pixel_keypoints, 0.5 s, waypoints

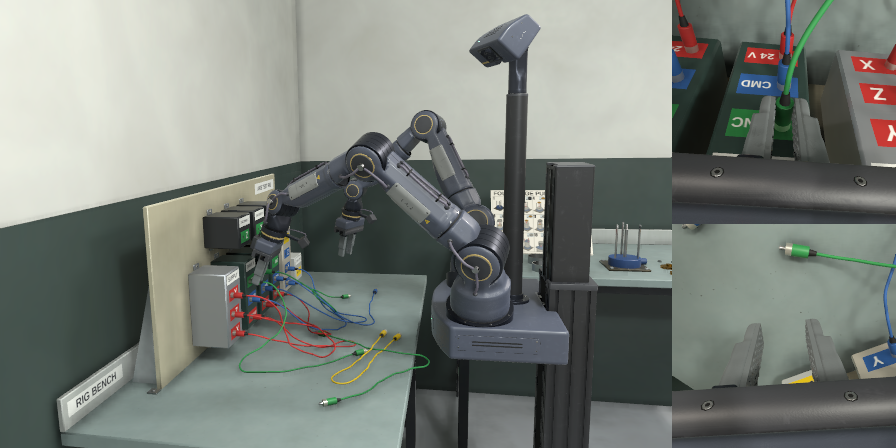R 32 94 1934, -15 95 28, -59 14 -80, 34. L -214 150 1536, -34 91 23, -20 16 -97, 14. Base. Camera 574, -2 -99 -16

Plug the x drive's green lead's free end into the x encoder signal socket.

L435520500420581504422578496 B500500500
